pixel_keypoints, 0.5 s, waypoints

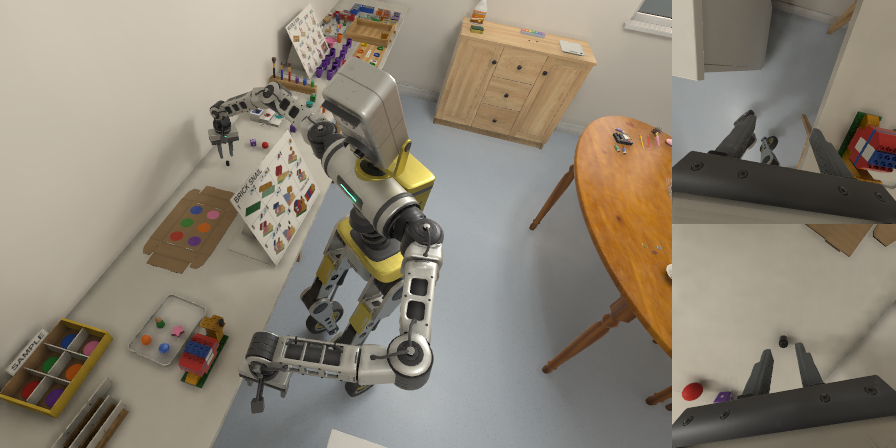R -467 -297 1628, -10 67 74, -89 27 -37, 31. L -166 394 929, -10 66 74, -95 -28 12, 75. Base. Camera 1892, 10 -67 -74

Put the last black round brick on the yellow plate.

R388372521397404520385408520 L429711500 B500500500
